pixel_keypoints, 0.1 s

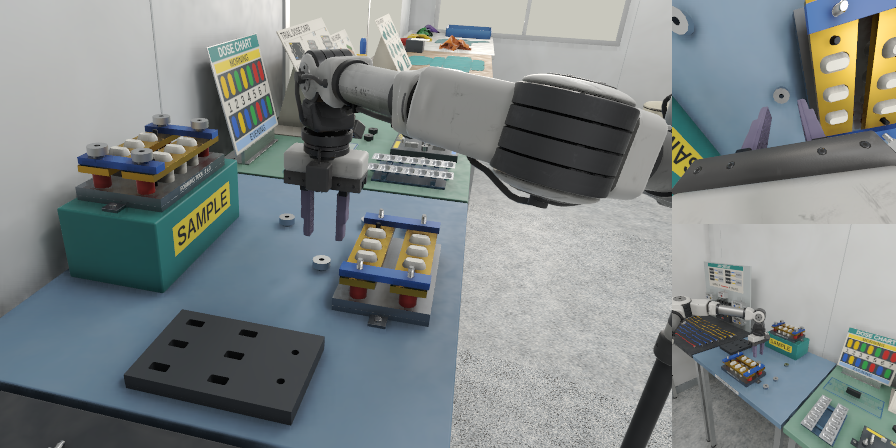R -17 7 807, -3 90 44, 96 15 -23, 38. Base. Camera 429, 4 -90 -44

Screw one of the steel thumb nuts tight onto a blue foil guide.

R488412516467520513504528516 B500500500
